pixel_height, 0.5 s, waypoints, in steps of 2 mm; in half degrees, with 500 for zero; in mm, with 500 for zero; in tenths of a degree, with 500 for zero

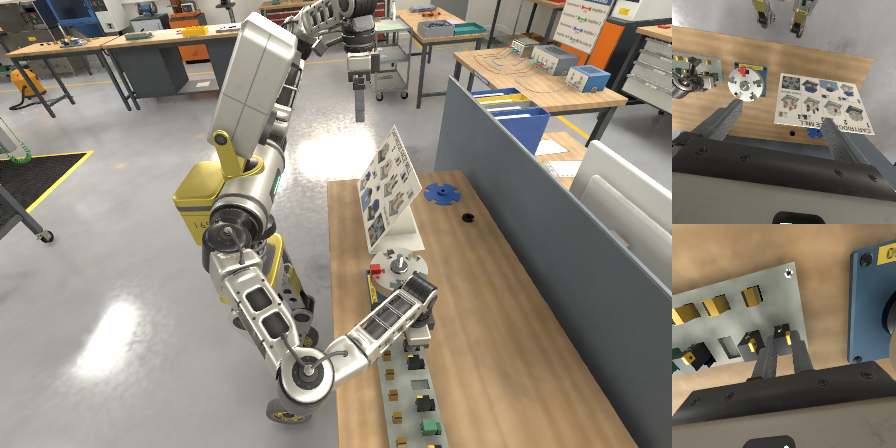R 132 763 383, 0 100 0, -5 0 100, 20. L 35 295 736, 0 100 0, 4 0 100, 110. Base. Camera 1688, -5 67 74, 100 7 0

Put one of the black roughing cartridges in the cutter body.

R410317507500507500480 L359105697 B500500500
